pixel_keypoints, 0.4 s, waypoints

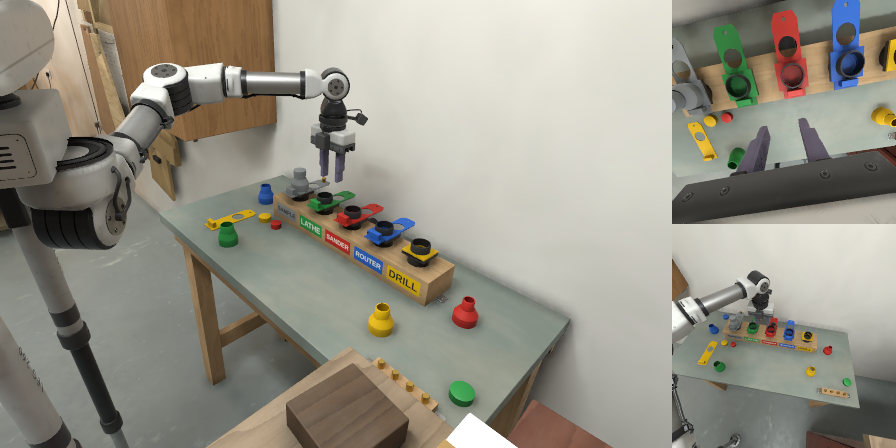R -11 -128 1056, -3 87 49, 72 36 -60, 41. Base. Camera 640, 3 -87 -49

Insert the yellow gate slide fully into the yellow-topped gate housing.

R496356501486419501503430501 B539500601
